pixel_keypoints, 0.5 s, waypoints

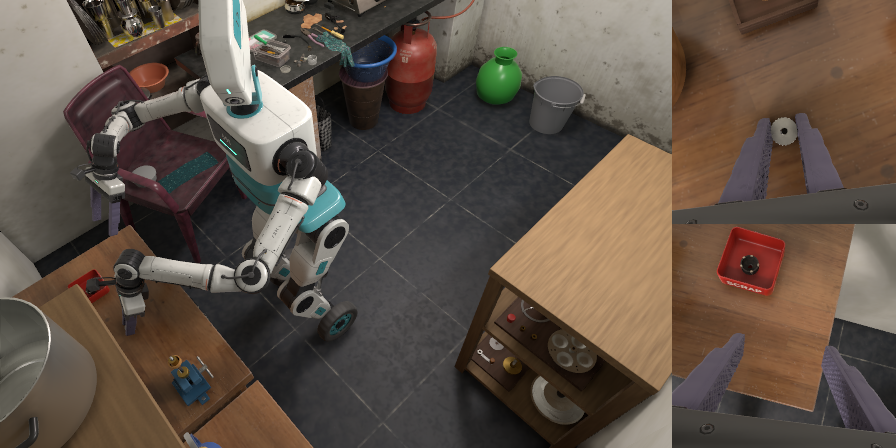R -698 0 1401, -25 83 50, -76 -49 43, 82. L -584 287 1308, -29 73 62, -49 -67 56, 26. Base. Camera 2040, -5 -62 -79

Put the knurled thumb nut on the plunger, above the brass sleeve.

R270447500279511500261486500 L289602476289638472290647482
